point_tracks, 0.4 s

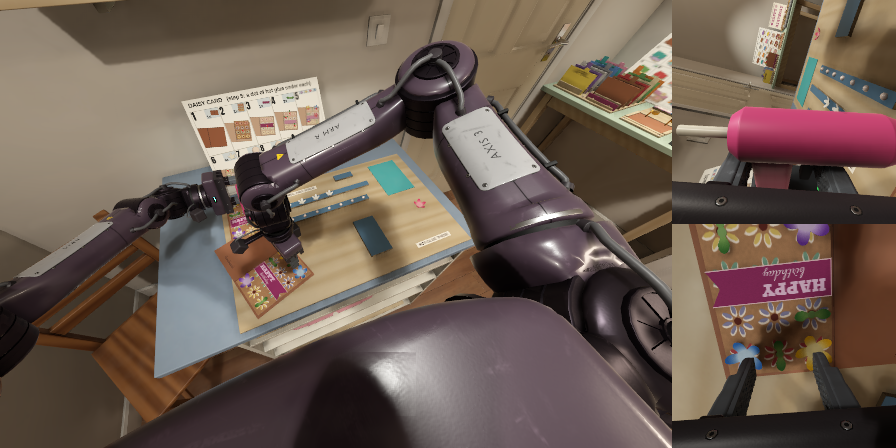R -129 86 603, 0 57 82, -65 -63 43, 52. L -224 -105 627, 91 -26 32, -4 73 69, 48. Base. Head -23 55. Camera 599, 0 -57 -82
0: (278.1, 230.9, 0.504)
1: (294.8, 264.5, 0.587)
2: (279.9, 246.0, 0.618)
10: (207.9, 194.6, 0.588)
11: (257.2, 195.2, 0.650)
12: (252.2, 174.8, 0.604)
base: (0.000, 0.000, 0.000)
head: (-0.395, 0.959)

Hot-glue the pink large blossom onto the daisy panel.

0: (319.2, 213.4, 0.528)
1: (329.6, 248.2, 0.611)
2: (313.8, 231.0, 0.642)
10: (207.8, 194.5, 0.588)
11: (257.1, 195.0, 0.649)
12: (252.1, 174.8, 0.603)
